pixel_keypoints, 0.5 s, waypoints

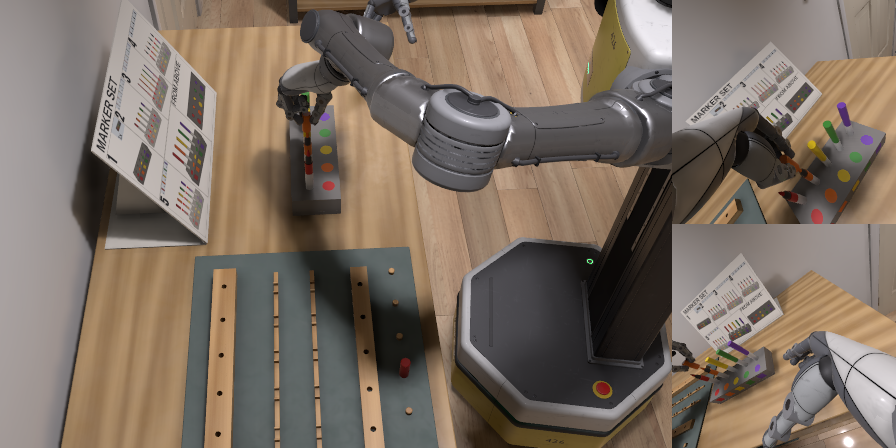R 101 -386 1588, -10 97 -23, -88 2 47, 104, tips 9 -10 133, 25 112 135, 6 113 135, -11 113 131. L -53 -196 1375, 0 61 79, 95 25 -20, 8, tips 16 -38 135, 26 -62 136, 7 -62 135, -12 -47 60. Base. Camera 1145, 0 -62 -78

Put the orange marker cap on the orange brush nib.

R551150498574220500520230499i500500500m500500500 L469282517476356517466352516t497491498i499505498m500503499r500500500 B500500500
